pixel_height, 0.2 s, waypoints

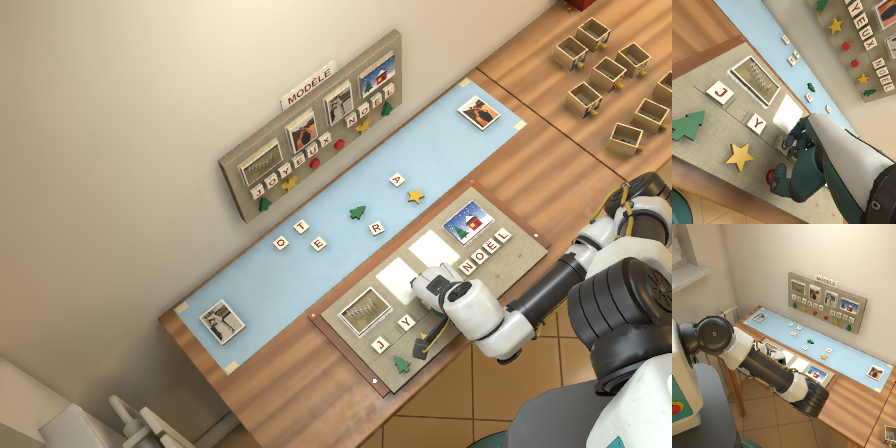R 81 1274 505, 20 98 7, -64 8 77, 16, tips 17 25 107, 17 69 109, 6 43 74, -10 40 66, -21 39 60. Base. Camera 1298, -7 88 47, 100 8 0

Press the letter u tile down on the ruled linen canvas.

R438305027500500500501t500500500i500501500m500500500r500500499l499500500 B500500500
